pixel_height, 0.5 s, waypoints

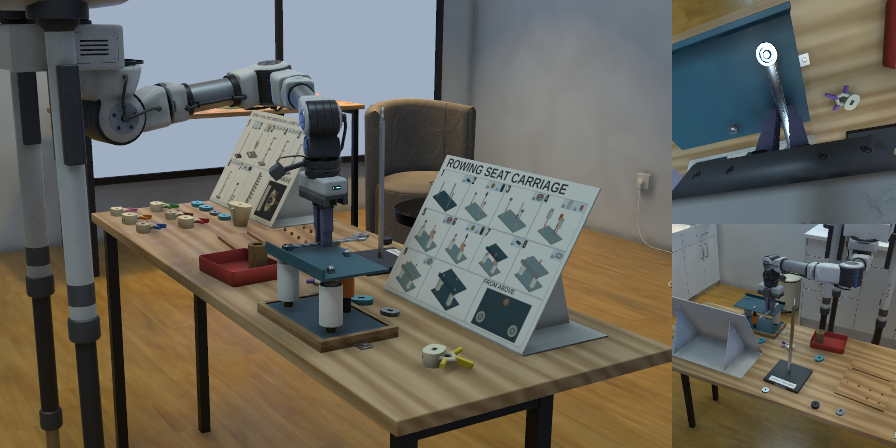R -22 403 1620, 2 100 2, -46 -1 89, 13. Base. Camera 539, 0 23 97, 100 0 0

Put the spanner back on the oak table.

R322220168499500502488 B500500500
